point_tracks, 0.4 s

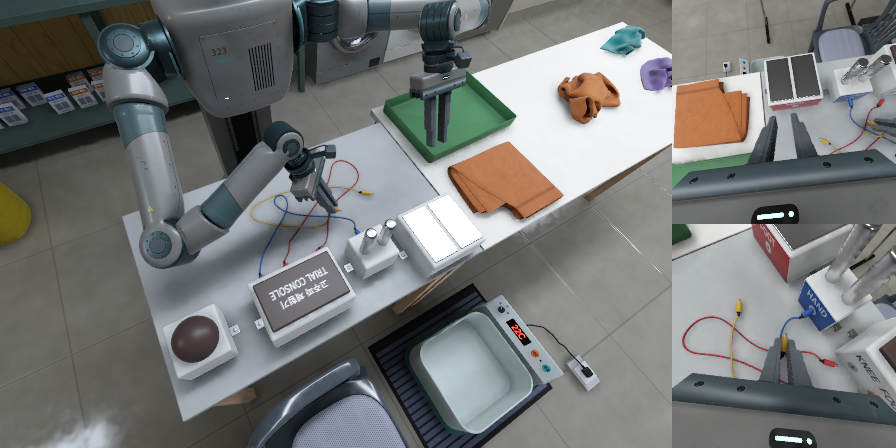R -12 -49 897, 40 51 76, -19 86 -48, 12. L 258 -217 822, 16 80 58, -87 39 -30, 26. Camera 849, 8 -47 -88
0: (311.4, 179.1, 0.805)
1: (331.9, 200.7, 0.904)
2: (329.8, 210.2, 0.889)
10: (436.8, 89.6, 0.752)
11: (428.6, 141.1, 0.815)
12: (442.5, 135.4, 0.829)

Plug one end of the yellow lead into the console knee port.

0: (283.5, 195.0, 0.796)
1: (305.1, 223.4, 0.882)
2: (301.0, 228.8, 0.873)
10: (436.7, 89.6, 0.752)
11: (428.6, 141.1, 0.815)
12: (442.6, 135.4, 0.829)
